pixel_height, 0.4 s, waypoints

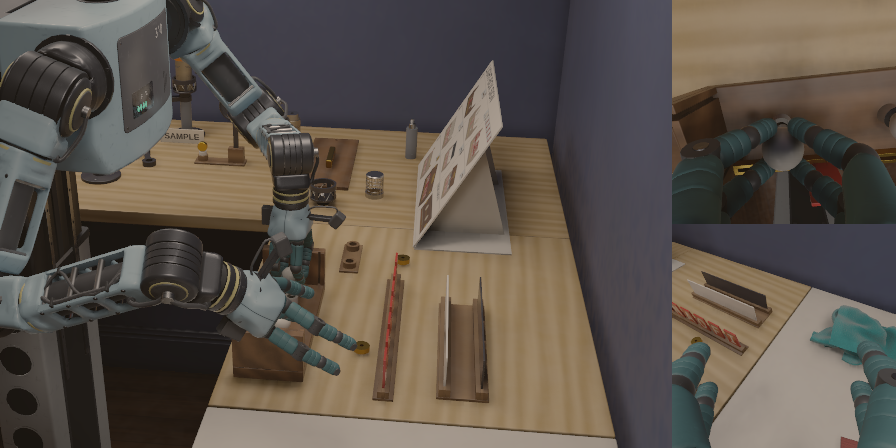R -15 668 1061, 75 57 33, 40 0 -91, 112, tips 19 -66 131, 19 66 131, -19 66 131, -19 -66 131. L -65 815 1465, 0 100 1, -22 1 -98, 7, tips 19 10 130, 19 -13 130, -19 -14 130, -19 12 130. Base. Camera 895, 1 44 90, 100 -1 0

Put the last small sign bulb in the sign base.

R316327227500500500500t500500500i500500500m500500500r500500500 L290275075500500500493t500496498i500507497m500508497r500493497 B500500500
